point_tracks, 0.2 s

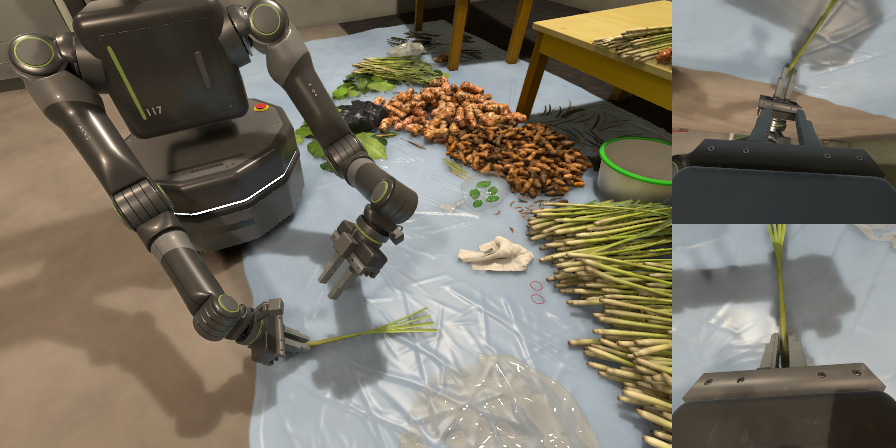R -71 259 733, 69 44 58, 18 67 -72, 12. L -12 121 667, -56 78 29, 47 58 -67, 34. Camera 708, -9 -72 -68
0: (256.7, 328.4, 0.664)
1: (301.4, 336.1, 0.745)
2: (303.1, 349.6, 0.722)
10: (364.4, 237.6, 0.633)
11: (335.3, 294.1, 0.649)
12: (322.9, 275.0, 0.685)

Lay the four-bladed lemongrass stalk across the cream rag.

0: (250.3, 325.6, 0.640)
1: (296.1, 331.6, 0.725)
2: (298.7, 344.2, 0.704)
